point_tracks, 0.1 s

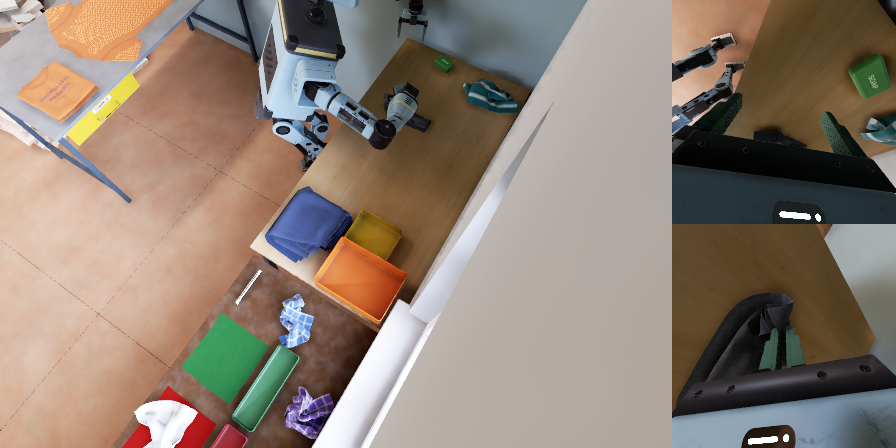R 300 -621 2066, -15 -12 98, -29 -94 -16, 8. L 377 -947 2068, -2 60 80, 97 19 -11, 110. Base. Camera 1725, -3 -39 -92
0: (402.0, 95.2, 1.948)
1: (395.3, 102.3, 2.068)
2: (393.8, 96.9, 2.064)
10: (414.0, 10.9, 1.972)
11: (422.7, 36.8, 2.060)
12: (397.0, 33.3, 2.075)
base: (0.000, 0.000, 0.000)

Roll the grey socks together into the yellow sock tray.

0: (405.3, 100.2, 1.953)
1: (396.8, 104.7, 2.071)
2: (395.3, 99.4, 2.064)
10: (414.1, 11.0, 1.972)
11: (422.7, 36.9, 2.060)
12: (397.0, 33.3, 2.075)
